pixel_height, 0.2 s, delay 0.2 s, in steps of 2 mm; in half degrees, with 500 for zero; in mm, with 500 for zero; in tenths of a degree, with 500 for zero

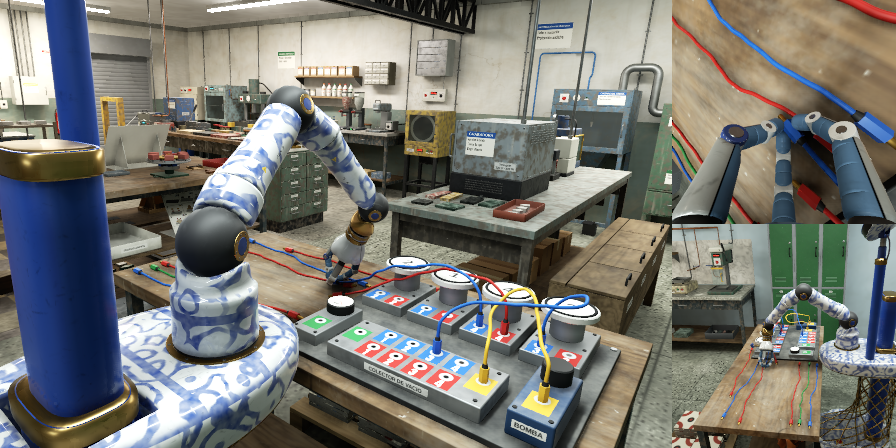R 2 480 1208, -38 86 34, 64 51 -58, 11, tips 0 -9 145, 16 9 145, -11 5 146. Base. Camera 1363, 1 26 96, 100 -3 0

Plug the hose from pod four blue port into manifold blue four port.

R332276443525500526497t500501500i499499500m503499499 B500500500
